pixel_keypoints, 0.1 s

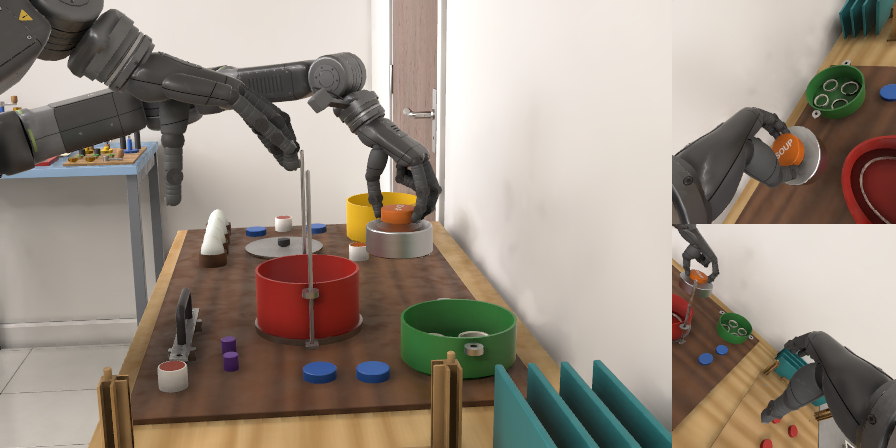R -105 -49 854, 26 92 30, 93 -33 18, 96, tips 15 -12 123, 21 106 124, 4 106 125, -13 107 122, -28 104 102. L 94 -20 1285, 2 97 24, -91 -8 41, 45, tips 14 -16 124, 24 -76 126, 6 -76 125, -10 -41 58, -21 -41 52. Base. Camera 456, -2 -97 -24

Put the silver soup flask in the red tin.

R356249501338453500448398500 L529345483514465481546469486t504463489i498520496m500518494r499499499l500500500 B500500500
